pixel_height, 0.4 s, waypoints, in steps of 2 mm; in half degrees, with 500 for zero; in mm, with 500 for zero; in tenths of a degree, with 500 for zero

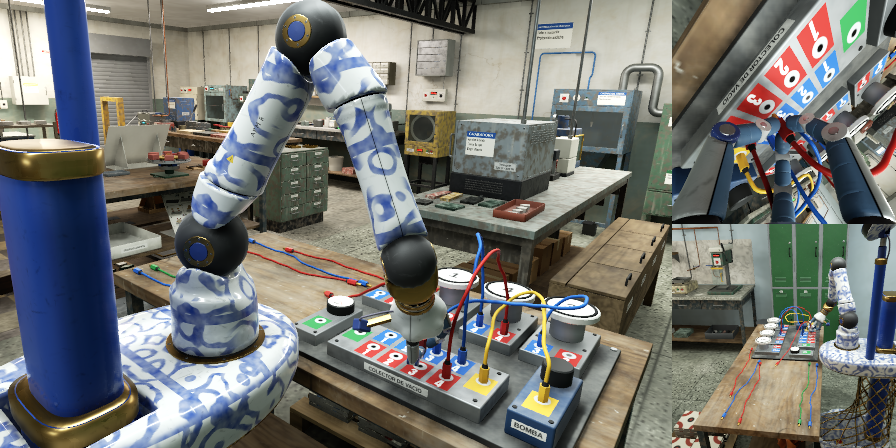R 160 414 749, 23 80 56, 31 -61 73, 9, tips 0 -14 143, 12 4 145, -11 4 145. Base. Camera 1363, 1 26 96, 100 -3 0

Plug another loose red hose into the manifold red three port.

R420347469497500504498t500515492i474487481m526487481
